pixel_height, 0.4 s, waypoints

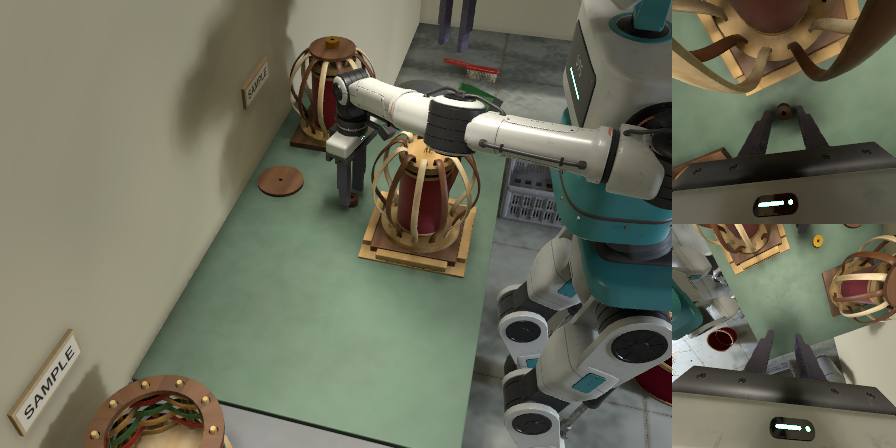R 243 678 1298, 0 100 0, -70 0 72, 38. L 28 926 1101, 0 100 0, -52 0 -86, 46. Base. Camera 958, 0 68 73, 100 1 0

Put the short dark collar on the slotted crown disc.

L350197016500500500460 B500500500
